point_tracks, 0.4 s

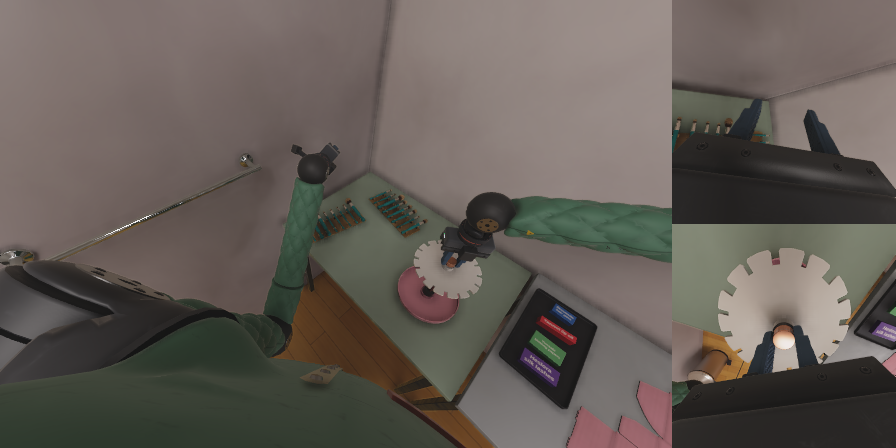R 331 108 644, 0 64 77, 97 18 -15, 27. L -25 -246 807, 18 -46 87, 66 -60 -46, 60. Base. Camera 1565, 0 -64 -77
0: (469.6, 235.7, 0.551)
1: (441.7, 258.8, 0.647)
2: (458.9, 262.1, 0.640)
10: (320.0, 162.0, 0.703)
11: (335.3, 146.2, 0.789)
12: (321.0, 162.6, 0.825)
base: (0.000, 0.000, 0.000)

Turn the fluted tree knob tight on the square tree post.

0: (469.1, 236.0, 0.551)
1: (444.4, 254.6, 0.657)
2: (455.9, 267.0, 0.631)
10: (320.0, 162.1, 0.703)
11: (335.3, 146.3, 0.789)
12: (321.0, 162.6, 0.825)
